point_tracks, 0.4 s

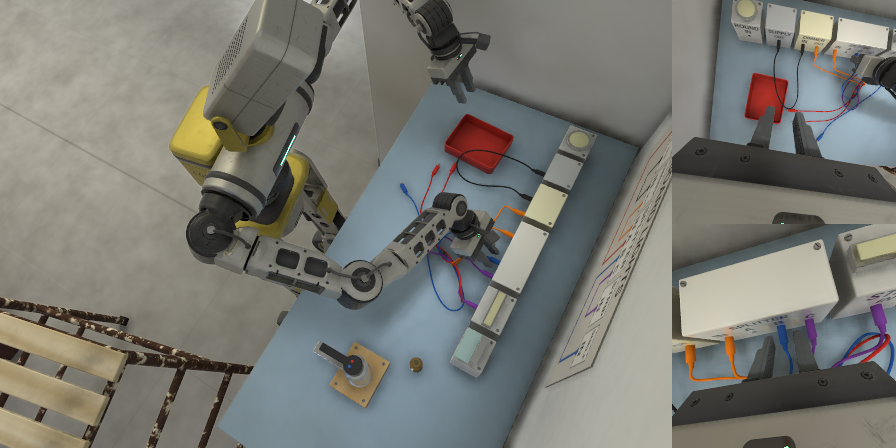R 377 80 1254, 60 57 56, -51 81 -27, 27. L 301 -306 1192, 48 58 66, -60 77 -24, 27. Base. Camera 1274, -14 -39 -91
0: (467.0, 228.2, 1.186)
1: (493.5, 247.8, 1.260)
2: (485.2, 263.8, 1.247)
10: (447.4, 50.3, 1.113)
11: (459.2, 98.7, 1.186)
12: (470.0, 84.5, 1.198)
base: (0.000, 0.000, 0.000)

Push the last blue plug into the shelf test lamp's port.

0: (455.9, 218.9, 1.164)
1: (483.2, 234.7, 1.244)
2: (477.8, 252.0, 1.229)
10: (447.3, 50.2, 1.112)
11: (459.1, 98.7, 1.186)
12: (469.9, 84.5, 1.197)
